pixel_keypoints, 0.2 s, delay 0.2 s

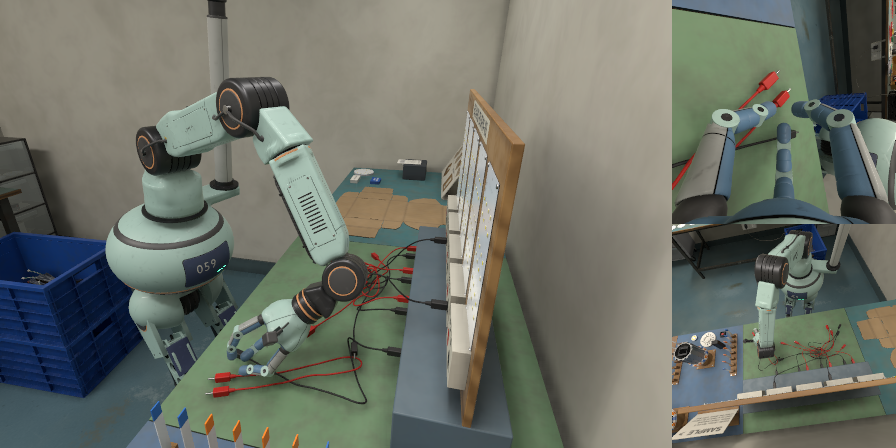R -173 250 702, -76 63 17, -44 -69 58, 22, tips 0 -19 147, 16 9 146, -16 9 146. Base. Camera 556, -1 -92 -40

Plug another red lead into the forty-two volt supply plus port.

R438660505395733504388699508t500500499i500500500m500500500 B500500500
